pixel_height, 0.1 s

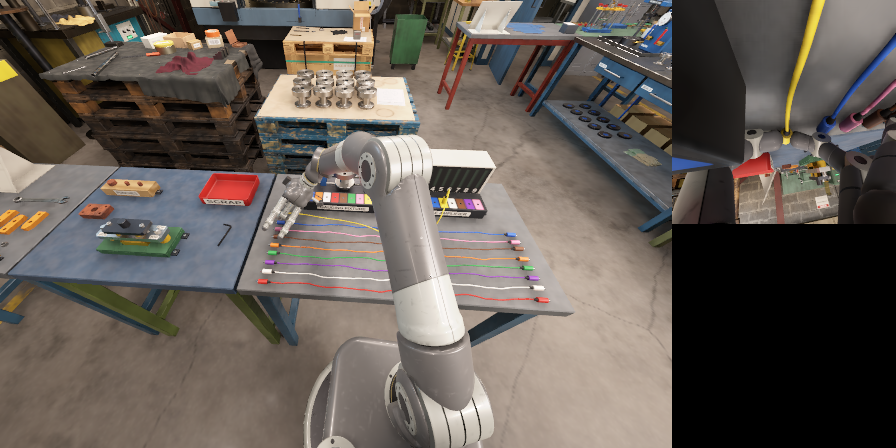R -217 667 605, -65 76 -9, -7 -18 -98, 8, tips 0 -13 157, 30 126 156, 0 17 160, -30 124 158. Base. Camera 676, 0 77 63, 100 0 0

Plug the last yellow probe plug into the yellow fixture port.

R279211007500500500492t500521485i500493506m500466474r500492506 B500500500
